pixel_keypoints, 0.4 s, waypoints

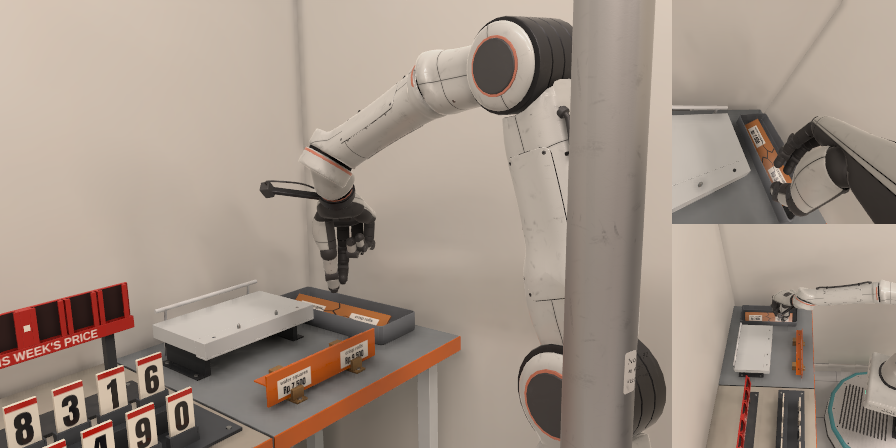R -2 104 1255, 5 96 27, 13 -27 95, 22, tips 21 45 176, 34 88 178, 9 88 178, -14 57 94, -30 56 85. Camera 474, -4 -98 -19

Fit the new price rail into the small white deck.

R492502427497603430490593427t500500500i500500500m500499500r500500500l500500500
